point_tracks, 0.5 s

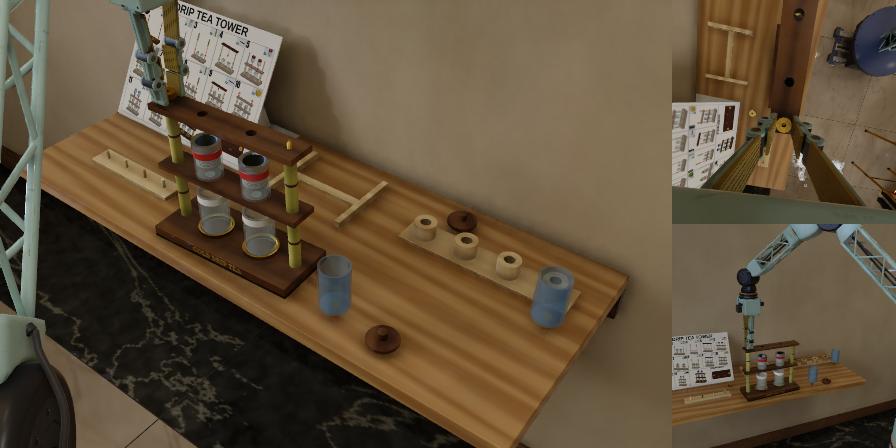R -297 -242 1337, 1 78 62, -57 52 -64, 28. Base. Camera 957, 0 -78 -63
0: (155.2, 20.8, 1.262)
1: (175.7, 80.0, 1.352)
2: (156.0, 91.0, 1.321)
base: (0.000, 0.000, 0.000)

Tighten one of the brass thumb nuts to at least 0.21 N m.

0: (154.4, 21.1, 1.261)
1: (183.1, 83.2, 1.343)
2: (146.4, 88.1, 1.330)
